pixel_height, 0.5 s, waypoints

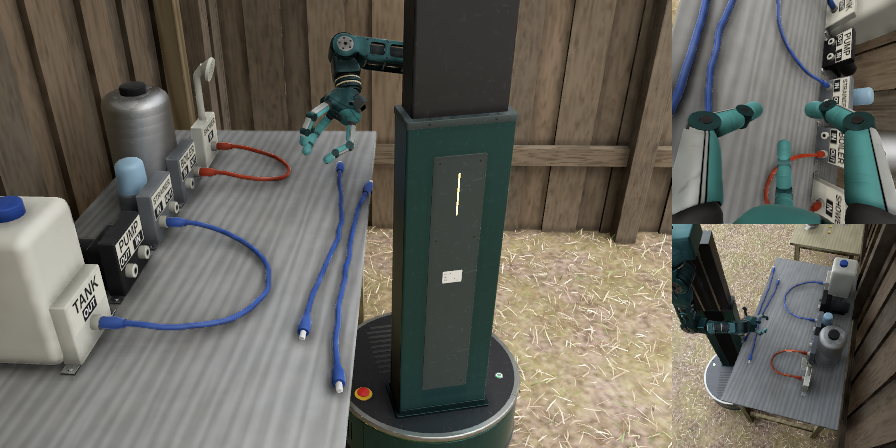R -65 548 1309, -56 63 -53, -83 -41 38, 58, tips 0 -37 152, 32 18 152, -32 19 152. Base. Camera 686, -1 49 87, 100 3 0

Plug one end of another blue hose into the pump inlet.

R313148139500501500501t500501500i500500500m500500500 B456501471
